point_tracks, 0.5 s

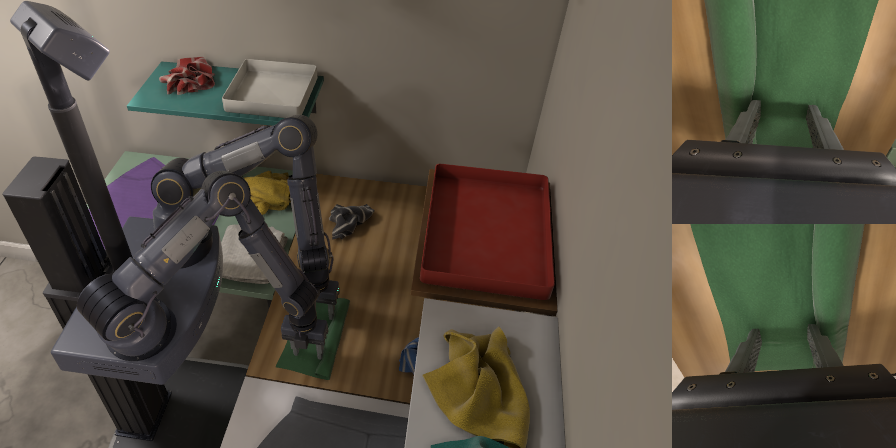R -73 337 1646, 6 72 69, 97 11 -20, 54. L -44 247 1737, 6 72 69, -97 -11 20, 54. Base. Camera 2154, -2 -71 -70
0: (302.8, 323.3, 1.563)
1: (293.7, 348.8, 1.653)
2: (320.8, 353.1, 1.639)
10: (315.7, 283.7, 1.655)
11: (306.4, 310.0, 1.745)
12: (331.9, 313.7, 1.730)
base: (0.000, 0.000, 0.000)

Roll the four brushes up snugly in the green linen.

0: (309.1, 324.7, 1.562)
1: (297.9, 350.0, 1.653)
2: (328.1, 354.8, 1.637)
10: (321.6, 285.2, 1.652)
11: (310.4, 311.1, 1.743)
12: (338.9, 315.3, 1.727)
